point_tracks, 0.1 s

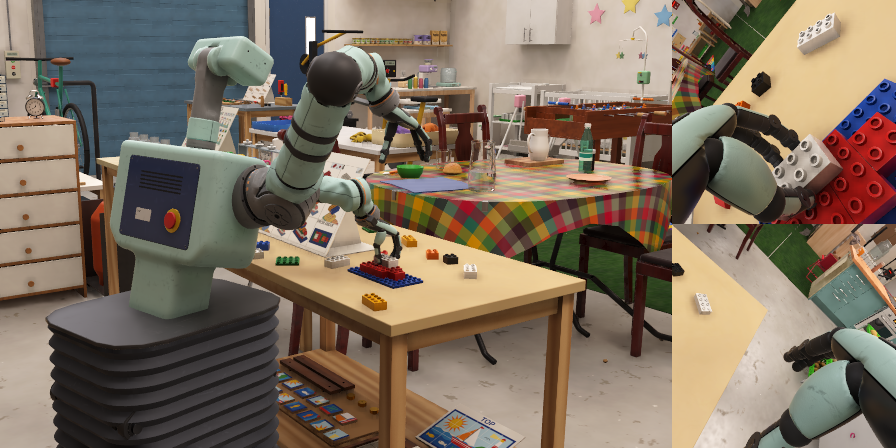R 143 -140 1710, 0 98 21, 91 -9 40, 81, tips 13 -10 103, 18 89 104, 3 90 105. L 130 89 2075, 0 97 23, -83 13 -55, 25, tips 13 -17 105, 27 -54 105, 4 -55 104. Base. Camera 563, 0 -98 -21
0: (403.6, 99.3, 1.685)
1: (381.4, 158.0, 1.690)
2: (423.5, 155.5, 1.730)
3: (0.013, -0.010, 0.103)
4: (0.018, 0.089, 0.104)
5: (0.003, 0.090, 0.105)
10: (386.5, 212.0, 2.048)
11: (378.8, 259.1, 2.063)
12: (392.7, 256.5, 2.088)
13: (0.013, -0.017, 0.105)
14: (0.027, -0.054, 0.105)
15: (0.004, -0.055, 0.104)
base: (0.000, 0.000, 0.000)

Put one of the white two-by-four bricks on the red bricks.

0: (404.6, 99.5, 1.687)
1: (382.3, 158.1, 1.692)
2: (424.4, 155.6, 1.732)
10: (386.5, 215.2, 2.048)
11: (380.6, 261.8, 2.067)
12: (390.3, 260.1, 2.084)
13: (0.014, -0.028, 0.103)
14: (0.023, -0.049, 0.104)
15: (0.004, -0.052, 0.103)
